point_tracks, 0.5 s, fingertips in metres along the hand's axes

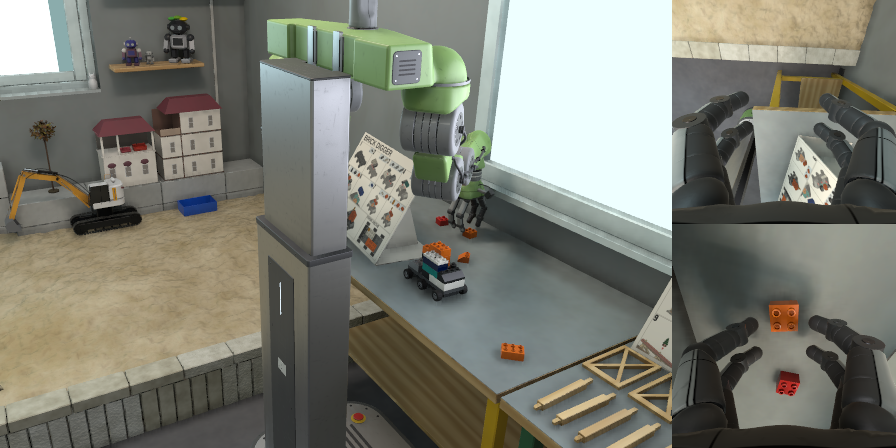R 406 -2 1921, -2 92 40, -81 22 -55, 51, tips 18 -34 147, 18 34 147, -18 33 147, -18 -34 147. L -186 -285 2124, -2 92 40, 86 -19 48, 72, tips 18 44 147, 18 -44 146, -18 -43 147, -18 43 147. Base. Camera 798, 2 -92 -40
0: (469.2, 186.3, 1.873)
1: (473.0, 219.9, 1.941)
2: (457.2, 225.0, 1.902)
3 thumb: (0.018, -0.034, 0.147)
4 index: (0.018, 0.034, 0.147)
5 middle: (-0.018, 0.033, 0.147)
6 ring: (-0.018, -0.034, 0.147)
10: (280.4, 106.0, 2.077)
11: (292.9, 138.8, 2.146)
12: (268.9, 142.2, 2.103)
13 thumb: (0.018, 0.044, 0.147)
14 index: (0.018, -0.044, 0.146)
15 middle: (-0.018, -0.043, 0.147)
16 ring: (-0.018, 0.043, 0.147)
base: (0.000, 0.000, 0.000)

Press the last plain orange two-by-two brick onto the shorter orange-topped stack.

0: (468.6, 191.6, 1.880)
1: (468.1, 226.3, 1.937)
2: (461.1, 228.6, 1.919)
3 thumb: (0.018, -0.012, 0.145)
4 index: (0.018, 0.010, 0.144)
5 middle: (-0.018, 0.010, 0.145)
6 ring: (-0.018, -0.011, 0.144)
10: (280.5, 106.0, 2.077)
11: (293.0, 138.8, 2.147)
12: (269.0, 142.2, 2.103)
15 middle: (-0.018, -0.044, 0.147)
16 ring: (-0.018, 0.044, 0.147)
